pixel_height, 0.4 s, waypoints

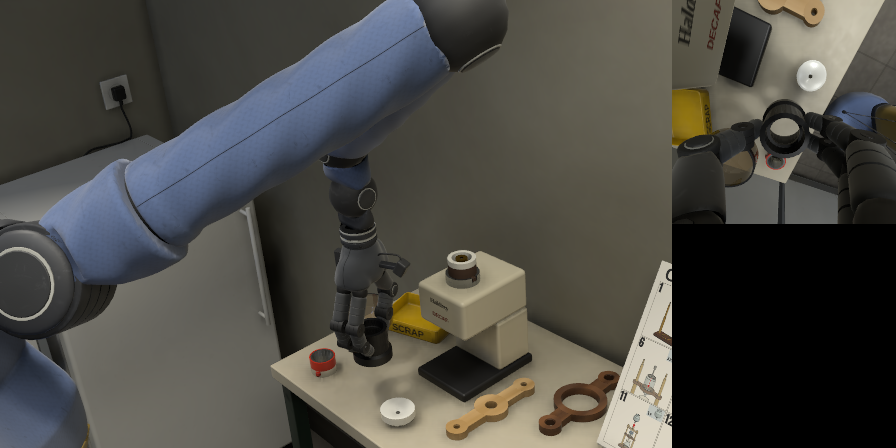R -46 886 1350, 0 100 0, -56 0 -83, 49, tips 0 -37 176, 15 35 178, -15 35 178. Camera 1008, -5 45 89, 99 12 0

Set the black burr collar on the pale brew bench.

R372364057501534500485t500516496i500487497m500488497
